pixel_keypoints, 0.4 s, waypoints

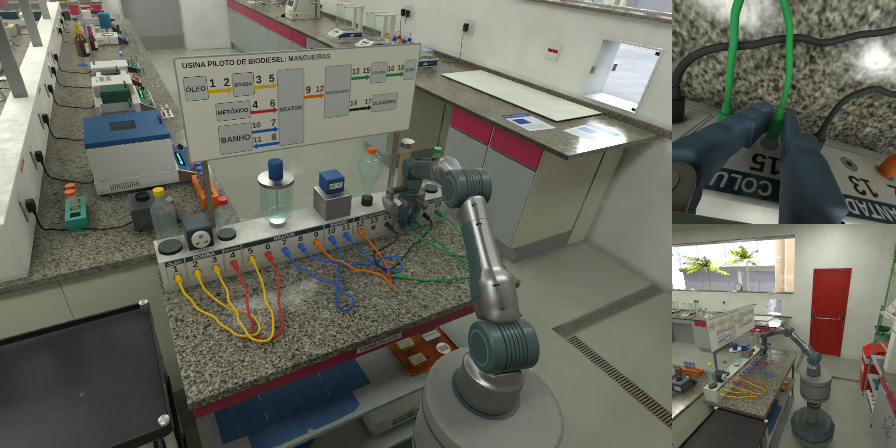R 260 6 1651, -7 81 58, -89 22 -41, 15. Base. Camera 962, 4 -83 -55

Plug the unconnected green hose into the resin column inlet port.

R569459507566497505562498509 B500499500
